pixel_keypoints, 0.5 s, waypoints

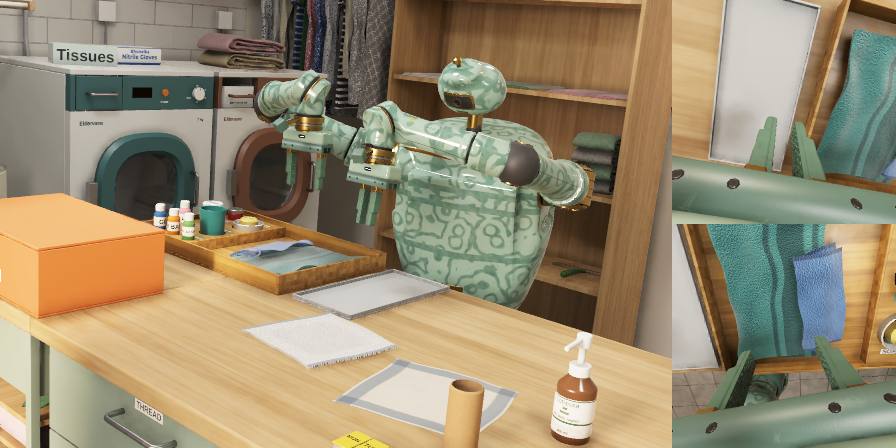R -72 -97 1954, -8 97 22, -83 -18 53, 66. L 64 -11 1815, -17 98 11, -72 -20 66, 18. Base. Camera 545, 8 -97 -22

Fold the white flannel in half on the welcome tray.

R472358500 L539409500 B550587480
